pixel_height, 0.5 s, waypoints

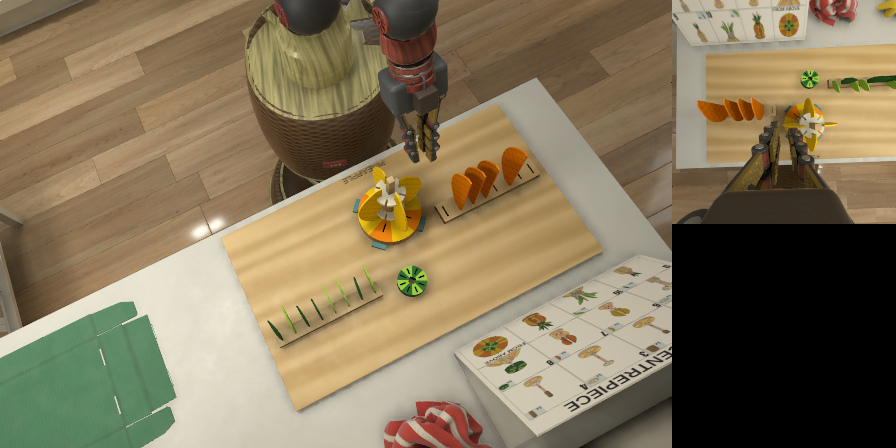R 78 794 416, 12 97 -23, -90 1 -44, 13. Camera 1028, -8 94 34, 100 8 0

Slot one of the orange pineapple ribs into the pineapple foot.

R462164183500500499500
